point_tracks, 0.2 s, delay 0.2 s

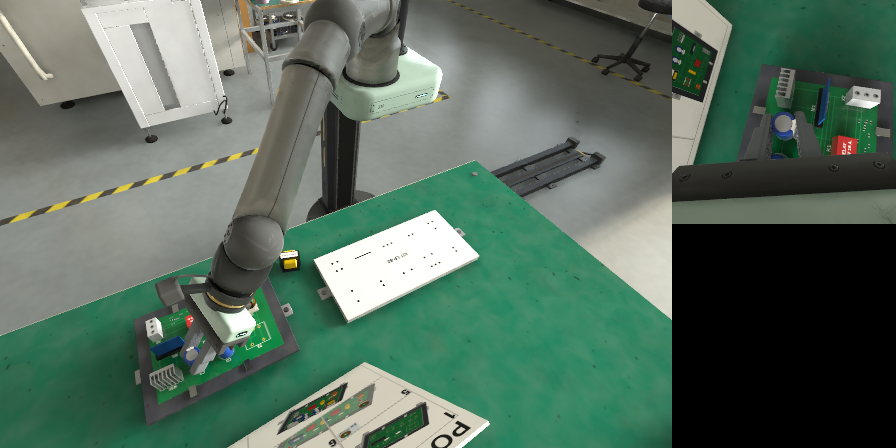R -219 206 502, -49 82 30, -67 -57 47, 23. Camera 578, 2 -65 -76
0: (223.5, 297.8, 0.467)
1: (199.9, 367.3, 0.492)
2: (186.8, 345.9, 0.513)

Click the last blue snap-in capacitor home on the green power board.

0: (223.3, 297.4, 0.466)
1: (202.2, 371.0, 0.488)
2: (184.5, 342.1, 0.515)
